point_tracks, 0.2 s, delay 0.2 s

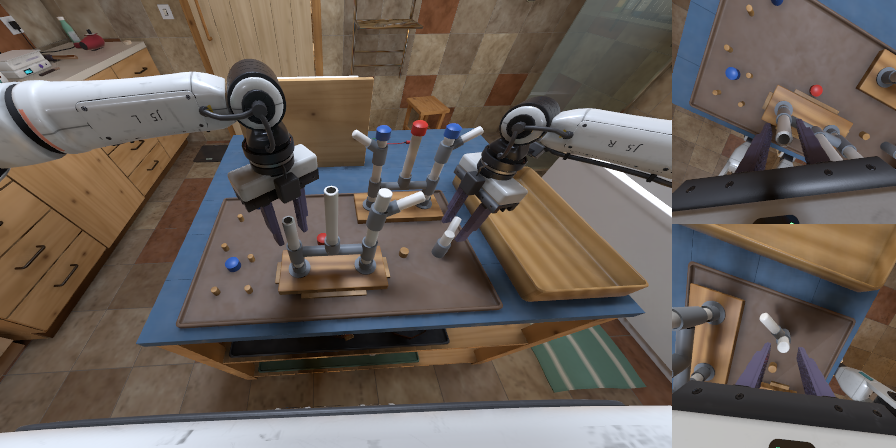R 289 8 546, -5 66 75, 23 74 -63, 49. L -93 15 461, 0 64 77, 78 -48 40, 45. Base. Head -2 50. Camera 545, 0 -64 -77
0: (480.2, 188.3, 0.456)
1: (446.1, 216.1, 0.568)
2: (462.0, 237.4, 0.524)
10: (278.3, 185.6, 0.369)
11: (303.1, 223.0, 0.474)
12: (275.7, 238.5, 0.448)
base: (0.000, 0.000, 0.000)
head: (-0.033, 0.872)

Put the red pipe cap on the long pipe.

0: (480.2, 188.3, 0.455)
1: (446.1, 216.1, 0.568)
2: (462.0, 237.3, 0.524)
10: (275.4, 174.6, 0.352)
11: (301.9, 215.9, 0.457)
12: (273.3, 231.6, 0.431)
